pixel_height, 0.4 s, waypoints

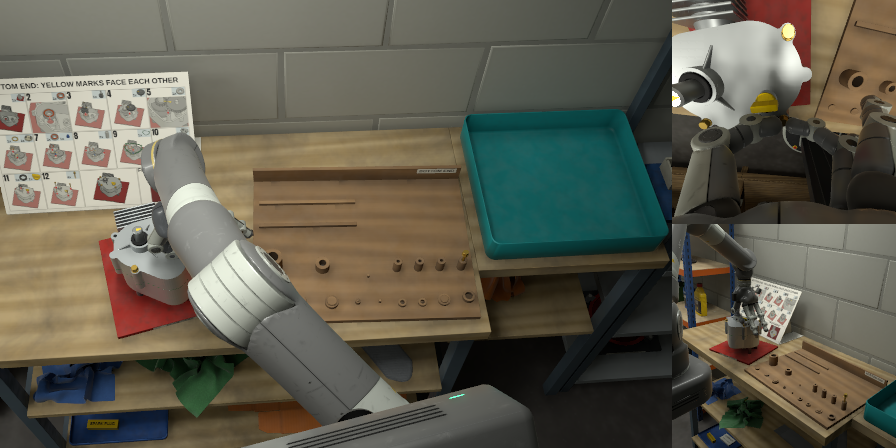R -216 1272 753, 0 100 1, 99 0 17, 4, tips 0 -15 158, 30 106 171, 0 12 160, -30 105 172. Base. Camera 1441, 4 84 54, 100 -4 0

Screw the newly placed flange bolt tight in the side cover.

R192252169500451500506t500497500i500504498m500503500r500502498 B500500500
